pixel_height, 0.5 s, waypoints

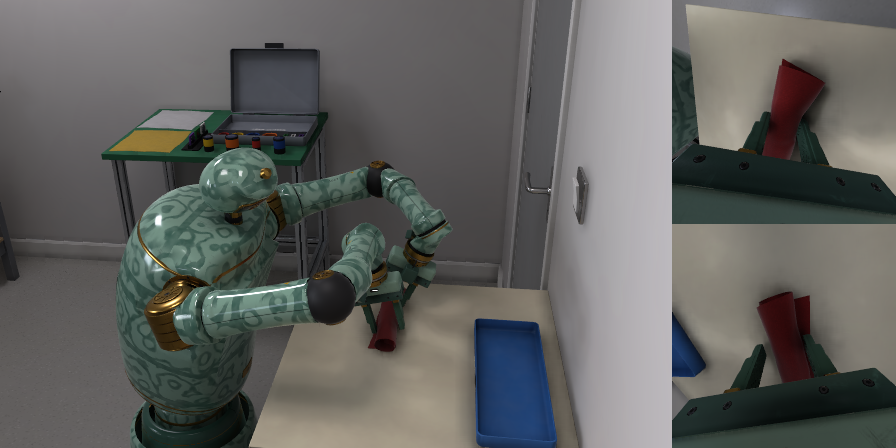R 89 905 1334, 25 97 -4, -95 25 16, 53. L 111 906 1451, -40 91 6, 90 41 -15, 37. Base. Camera 933, -1 44 90, 100 3 0

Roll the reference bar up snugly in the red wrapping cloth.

R389322034510500560500 L391297025490500439490 B500500500
